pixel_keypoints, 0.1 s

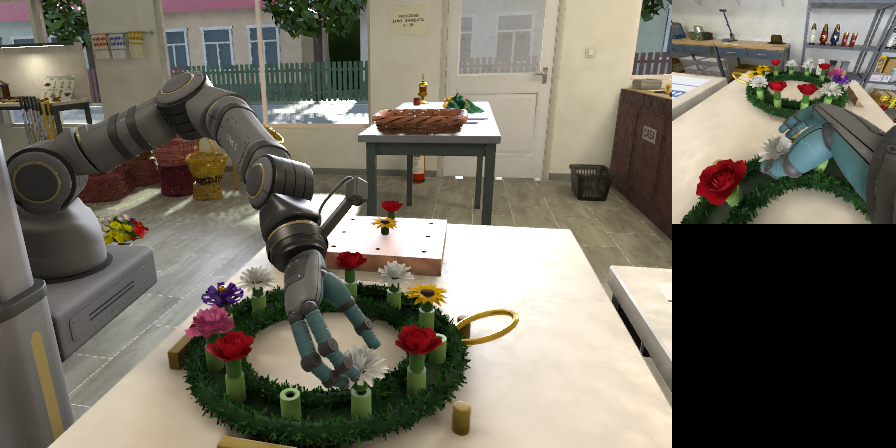R 21 124 482, 64 77 -4, -40 29 -87, 46, tips 14 10 105, 18 69 105, 3 70 105. Base. Camera 317, -3 -95 -31

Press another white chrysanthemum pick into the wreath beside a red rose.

R442567510530691497511734525t503536489i499477495m500486497 B500500500
